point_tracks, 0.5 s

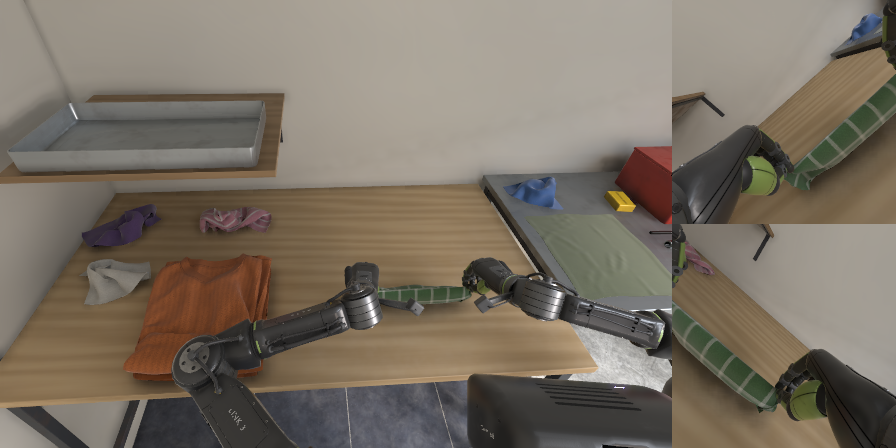R 332 156 888, -9 51 85, -21 -85 49, 0, tips 17 48 121, 21 59 126, 4 54 124, -13 50 122, -27 52 109. L 77 163 875, 2 51 86, -10 86 -50, 0, tips 13 -54 118, 21 -49 124, 2 -56 126, -12 -49 122, -28 -51 110. Base. Camera 777, 1 -76 -65
0: (491.6, 265.9, 0.785)
1: (470.9, 289.6, 0.883)
2: (467.7, 282.1, 0.893)
3: (0.017, 0.048, 0.121)
4: (0.021, 0.059, 0.126)
5: (0.004, 0.054, 0.124)
6: (-0.013, 0.050, 0.122)
7: (-0.027, 0.052, 0.109)
10: (369.5, 270.5, 0.771)
11: (366.2, 293.9, 0.870)
12: (366.7, 286.1, 0.880)
13: (0.013, -0.054, 0.118)
14: (0.021, -0.049, 0.124)
15: (0.002, -0.056, 0.126)
16: (-0.012, -0.049, 0.122)
17: (-0.028, -0.051, 0.110)
base: (0.000, 0.000, 0.000)

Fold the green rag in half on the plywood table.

0: (496.1, 297.3, 0.779)
1: (471.8, 313.0, 0.882)
2: (468.7, 305.0, 0.890)
3: (0.019, 0.069, 0.110)
4: (0.020, 0.039, 0.118)
5: (0.004, 0.048, 0.121)
6: (-0.013, 0.051, 0.122)
10: (369.7, 303.0, 0.765)
11: (367.2, 317.6, 0.870)
12: (368.0, 309.3, 0.878)
13: (0.018, -0.068, 0.111)
14: (0.019, -0.038, 0.119)
15: (0.004, -0.047, 0.121)
